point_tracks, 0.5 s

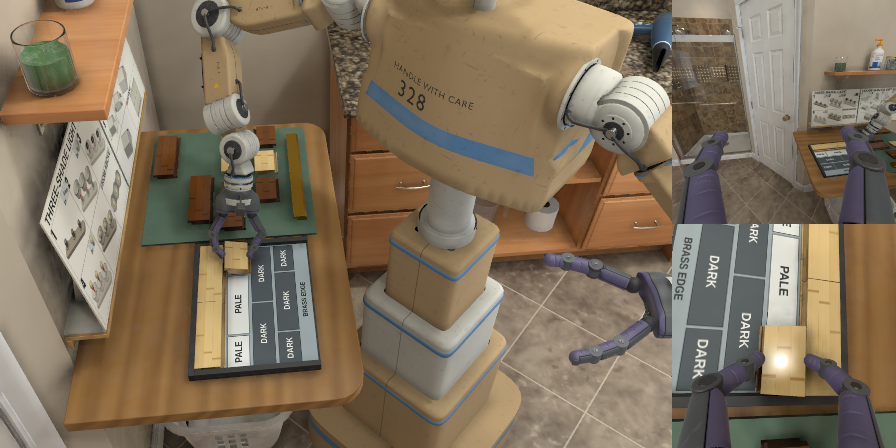R -218 62 1464, -8 94 33, -98 -2 -18, 43, tips 0 -30 145, 0 30 146. L 286 101 828, -100 3 5, 2 -72 69, 126, tips 0 75 146, 0 -74 147. Base. Camera 1119, 1 -71 -71
0: (236.9, 199.1, 1.425)
1: (249.9, 251.6, 1.470)
2: (220.6, 251.3, 1.458)
3: (0.000, -0.030, 0.145)
4: (0.000, 0.030, 0.146)
10: (665.9, 302.7, 0.822)
11: (554.0, 259.8, 0.879)
12: (580.3, 355.5, 0.778)
13: (0.000, 0.075, 0.146)
14: (0.000, -0.074, 0.147)
base: (0.000, 0.000, 0.000)

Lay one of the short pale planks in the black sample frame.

0: (236.9, 198.9, 1.432)
1: (246.2, 251.3, 1.475)
2: (223.9, 251.0, 1.466)
3: (0.000, -0.006, 0.137)
4: (0.000, -0.005, 0.133)
10: (666.0, 302.8, 0.822)
11: (554.1, 259.9, 0.879)
12: (580.4, 355.5, 0.778)
